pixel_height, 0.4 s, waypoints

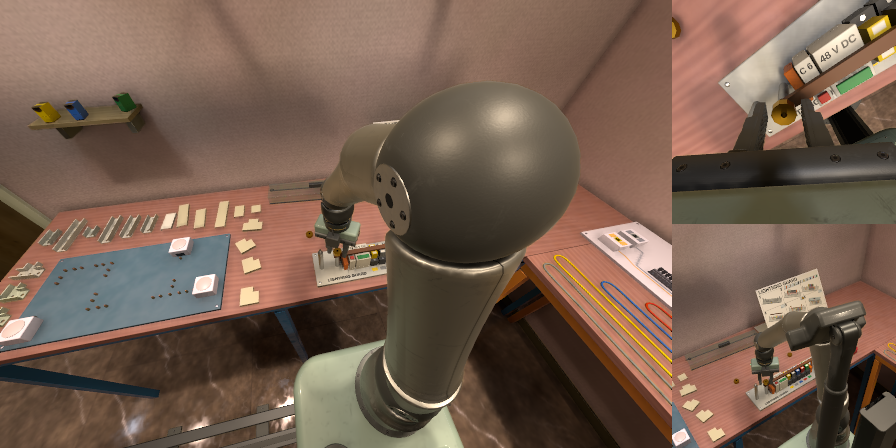R 4 545 374, 0 100 0, 95 0 -32, 35. Base. Head -12 49. Camera 633, 0 75 66, 100 0 0

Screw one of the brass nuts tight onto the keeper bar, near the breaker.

R336250088500501500465 B500500501 E504500
